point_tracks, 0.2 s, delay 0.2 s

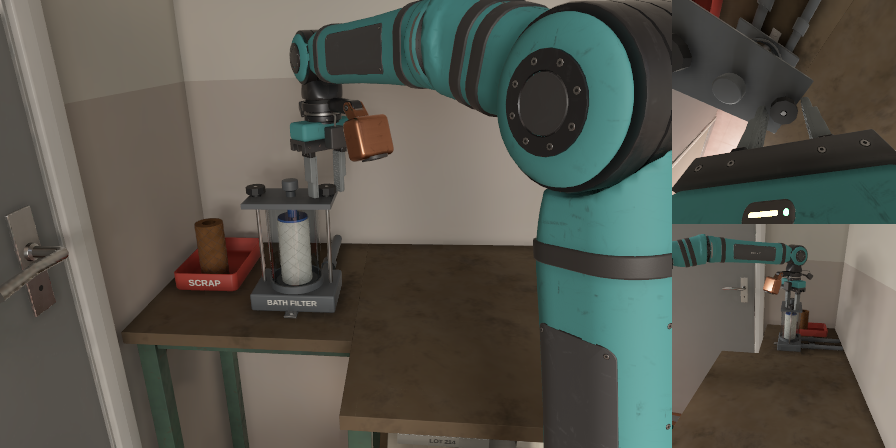R -17 -66 884, 4 94 34, 80 -24 55, 46. Camera 469, -4 -94 -35
0: (322.1, 119.2, 0.842)
1: (310.3, 190.2, 0.865)
2: (340.2, 182.9, 0.902)

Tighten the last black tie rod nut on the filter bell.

0: (321.0, 95.9, 0.827)
1: (309.2, 168.8, 0.850)
2: (339.3, 162.3, 0.887)
